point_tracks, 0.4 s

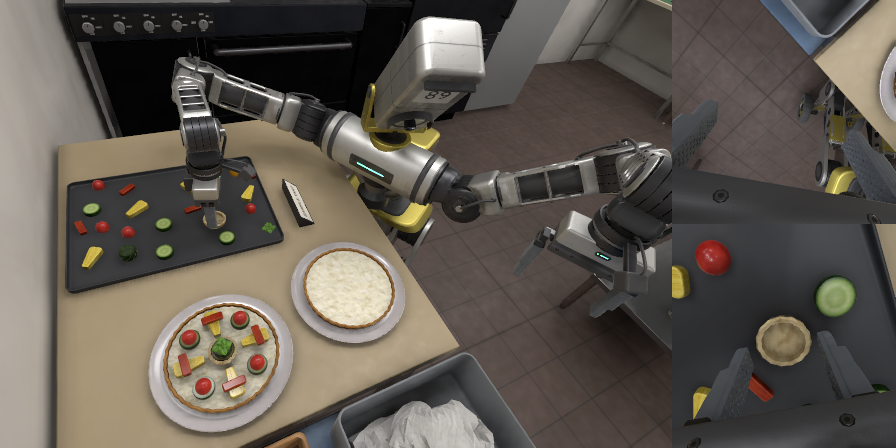R -276 -28 827, -14 65 74, 15 76 -64, 57. L 345 98 572, -14 66 74, -83 -48 27, 110. Base. Camera 675, 14 -66 -74
0: (205.5, 170.0, 0.738)
1: (213.0, 198.4, 0.852)
2: (211.0, 223.7, 0.803)
10: (610.5, 237.6, 0.484)
11: (516.6, 264.7, 0.590)
12: (600.1, 309.0, 0.555)
base: (0.000, 0.000, 0.000)

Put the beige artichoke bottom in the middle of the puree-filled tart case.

0: (207.3, 176.9, 0.754)
1: (214.0, 204.6, 0.866)
2: (212.4, 228.7, 0.819)
10: (610.4, 237.5, 0.484)
11: (516.5, 264.6, 0.590)
12: (600.0, 309.0, 0.555)
